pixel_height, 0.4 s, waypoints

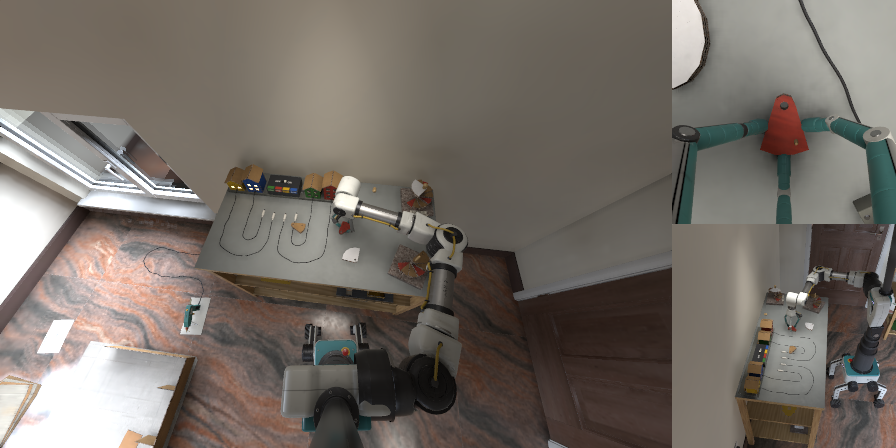R 43 951 484, 0 100 0, -38 0 92, 40, tips 0 -26 199, 24 14 199, -22 12 199. Base. Camera 964, 0 89 46, 100 0 0

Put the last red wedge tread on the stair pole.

R345224024500500500485t500510497i487491496m512493496 B500500500
